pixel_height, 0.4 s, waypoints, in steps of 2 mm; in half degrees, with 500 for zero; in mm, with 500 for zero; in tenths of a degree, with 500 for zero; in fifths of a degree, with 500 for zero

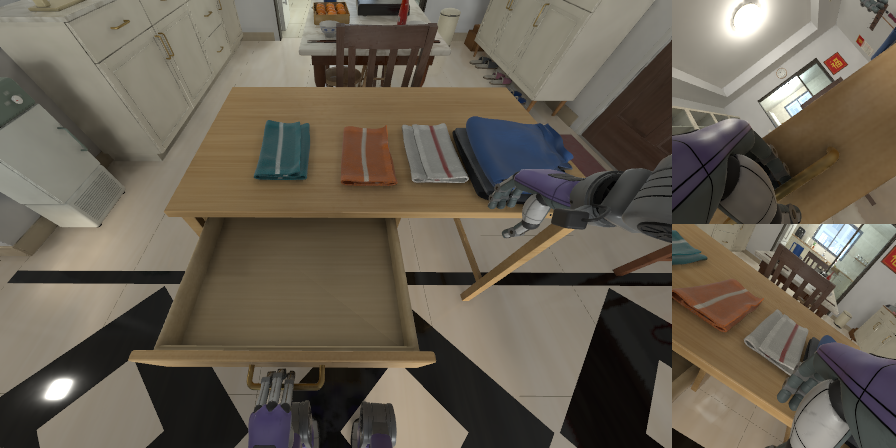R 306 340 259, 0 100 9, 1 -9 100, 46, tips 15 16 125, 21 77 126, 4 77 126, -13 78 121. L -92 549 9, 0 71 70, 0 70 -71, 15, tips 15 -32 124, 21 -62 126, 4 -62 125, -13 -63 121. Base. Head 0 54. Camera 1214, 0 81 58, 100 0 0

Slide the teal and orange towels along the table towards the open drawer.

R502216437500500500499t500500500i500500500m500499500r500500500 L286384333498503500508t500505500i500496500m500495500r500495500 B500500500 E498500
